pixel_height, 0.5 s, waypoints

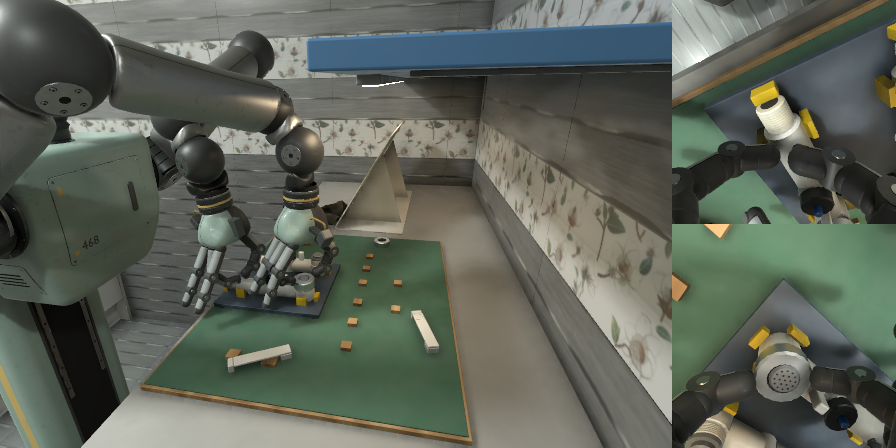R -65 336 566, -3 100 -1, -82 -3 -57, 34, tips 0 -27 129, 23 81 144, 0 24 130, -23 86 142. L -185 348 592, 18 98 0, 65 -12 75, 4, tips 0 12 129, 23 -102 130, 0 -10 130, -23 -101 130. Base. Camera 397, -1 37 93, 100 2 0

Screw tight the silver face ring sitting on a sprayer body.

R303280060501390499502t500499500i500500500m500501500r500501500 L242280046500500500505t500500501i500498499m500496505r500499499 B500500500
